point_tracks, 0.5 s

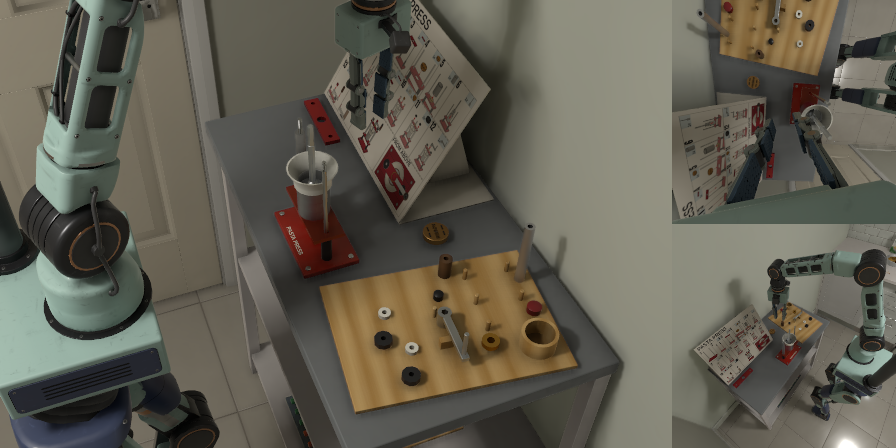R 52 -177 1314, 0 71 70, -76 45 -46, 33. Base. Camera 1089, -1 -71 -71
0: (371.2, 40.9, 1.229)
1: (381.5, 101.4, 1.326)
2: (355.8, 114.8, 1.301)
base: (0.000, 0.000, 0.000)

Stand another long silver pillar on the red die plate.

0: (448.2, 84.4, 1.223)
1: (453.8, 141.7, 1.320)
2: (429.3, 156.3, 1.296)
